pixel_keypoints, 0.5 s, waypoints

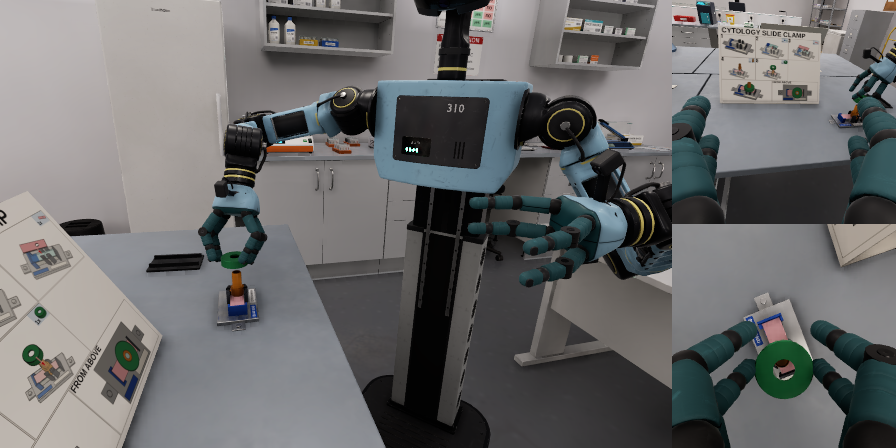R -198 60 715, -8 99 -11, -99 -7 9, 41, tips 19 -29 131, 19 29 131, -19 31 131, -19 -31 131. L 199 14 449, -99 11 -5, -9 -39 92, 112, tips 19 66 131, 19 -66 131, -19 -66 131, -19 66 131. Base. Camera 1256, 3 -95 -32

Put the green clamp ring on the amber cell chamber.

R403459500414553500380550499t500500500i500501500m500478495r500522494 L760499502640485502695556502 B500500500
